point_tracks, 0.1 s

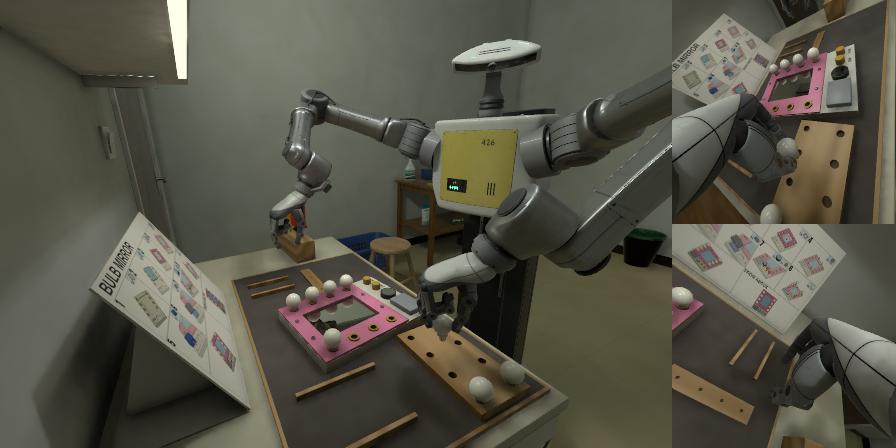R -140 53 891, 4 95 29, -90 16 -40, 25, tips 14 22 134, 16 79 135, 7 47 80, -11 43 71. L 190 175 538, 5 95 30, 94 5 -33, 14, tips 15 -30 134, 16 -73 135, 7 -47 70, -11 -45 61. Base. Camera 426, -5 -95 -29
0: (283.4, 201.3, 0.855)
1: (294.6, 239.7, 0.900)
2: (279.7, 242.6, 0.882)
3: (0.014, 0.022, 0.134)
4: (0.016, 0.079, 0.135)
5: (0.007, 0.047, 0.080)
6: (-0.011, 0.043, 0.071)
10: (445.8, 259.5, 0.502)
11: (452.2, 323.0, 0.532)
12: (431.8, 319.9, 0.544)
13: (0.015, -0.030, 0.134)
14: (0.016, -0.073, 0.135)
15: (0.007, -0.047, 0.070)
16: (-0.011, -0.045, 0.061)
base: (0.000, 0.000, 0.000)

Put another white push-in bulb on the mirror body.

0: (283.3, 201.3, 0.856)
1: (294.5, 239.7, 0.900)
2: (279.6, 242.6, 0.882)
3: (0.014, 0.021, 0.134)
5: (0.007, 0.047, 0.079)
10: (409.3, 256.7, 0.518)
11: (413.1, 318.0, 0.550)
12: (402.0, 316.3, 0.557)
13: (0.016, -0.047, 0.129)
14: (0.019, -0.055, 0.130)
15: (0.007, -0.048, 0.068)
16: (-0.011, -0.046, 0.060)
